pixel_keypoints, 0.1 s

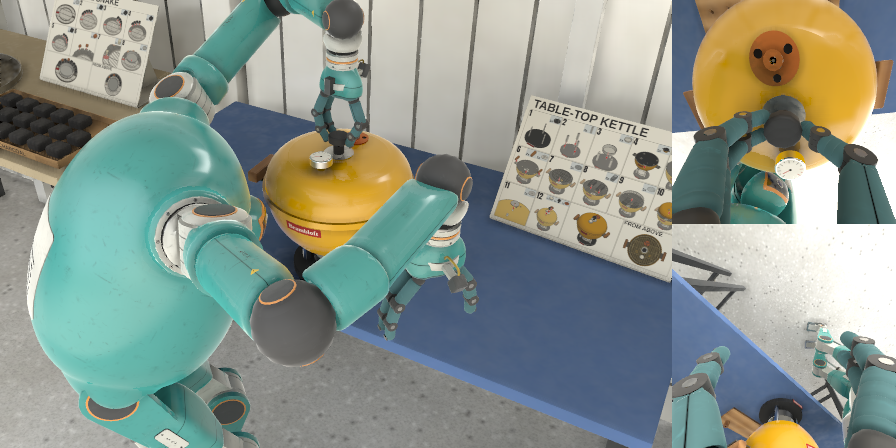R 139 137 1089, -1 82 57, -93 20 -30, 122, tips 0 -70 146, 12 69 146, -12 69 147. L 8 -172 1429, -2 83 56, 77 37 -52, 32, tips 0 25 145, 12 -23 146, -12 -25 146. Base. Camera 987, -1 -82 -57

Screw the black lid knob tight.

R598539500632618499549650501t500499499i500500500m500499500 L505281500511372502495363497t500501500i500499500m500499500 B500500500
